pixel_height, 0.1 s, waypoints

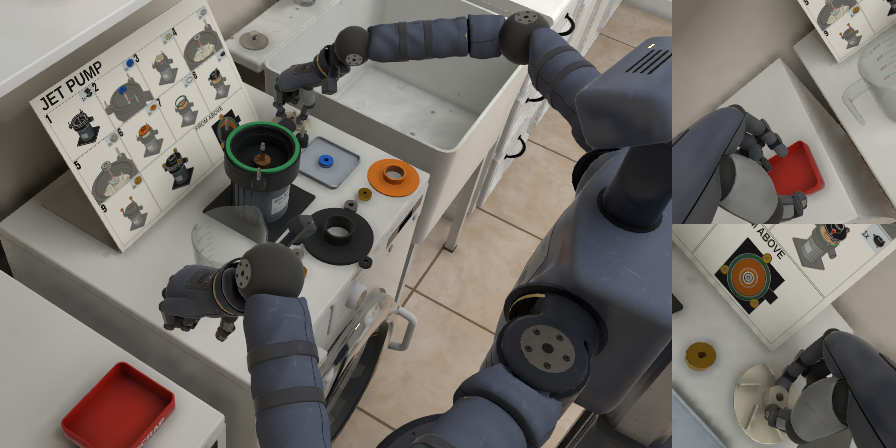R 17 1028 1188, 0 100 0, -97 0 25, 8, tips 16 31 124, 16 62 125, 7 45 63, -10 43 56, -22 42 51. L -85 843 553, 0 100 0, 87 0 -49, 25, tips 15 -19 125, 15 -75 125, 6 -43 74, -10 -40 66, -22 -39 59. Base. Camera 1059, 8 75 66, 99 -11 0

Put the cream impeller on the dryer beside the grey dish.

R291117026500501500492t502521493i503481493m500499501r500499500l501500500 L203322215500500500499t500500500i501500500m500500501r500500500l500500501 B500500500
